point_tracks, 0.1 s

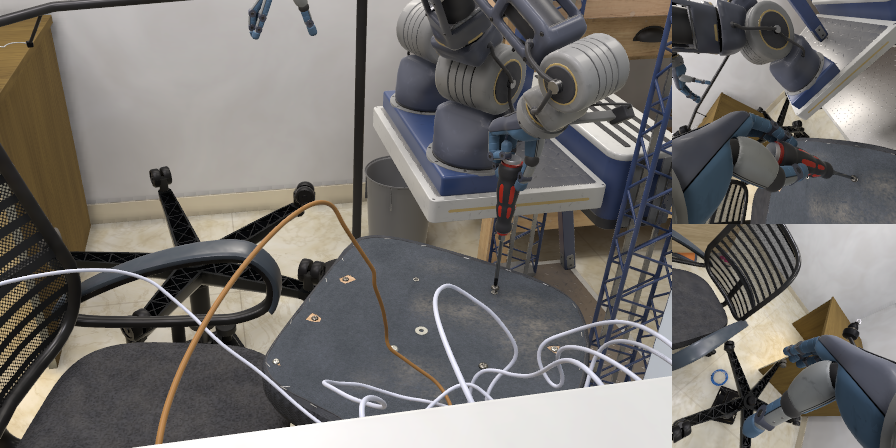R -91 -337 1220, 0 86 51, -98 9 -16, 81, tips 13 -10 103, 18 89 104, 3 90 105, -11 90 102. L 242 -66 958, -3 84 55, 36 52 -78, 21, tips 13 -20 104, 20 -52 105, 7 -55 105, -8 -36 47. Camera 1289, 1 -86 -51
0: (280.6, -41.6, 1.159)
1: (311.5, 29.2, 1.228)
2: (254.3, 31.9, 1.213)
3: (0.013, -0.010, 0.103)
4: (0.018, 0.089, 0.104)
5: (0.003, 0.090, 0.105)
6: (-0.011, 0.090, 0.102)
10: (526.2, 92.9, 0.892)
11: (519.2, 181.9, 0.942)
12: (502.9, 168.2, 0.974)
13: (0.013, -0.020, 0.104)
14: (0.020, -0.052, 0.105)
15: (0.007, -0.055, 0.105)
16: (-0.008, -0.036, 0.047)

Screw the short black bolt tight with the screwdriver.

0: (280.7, -41.7, 1.159)
1: (311.4, 29.2, 1.228)
2: (254.3, 31.7, 1.213)
10: (525.8, 94.2, 0.891)
11: (513.7, 180.5, 0.947)
12: (510.2, 171.3, 0.968)
13: (0.013, -0.042, 0.097)
14: (0.019, -0.049, 0.104)
15: (0.005, -0.038, 0.097)
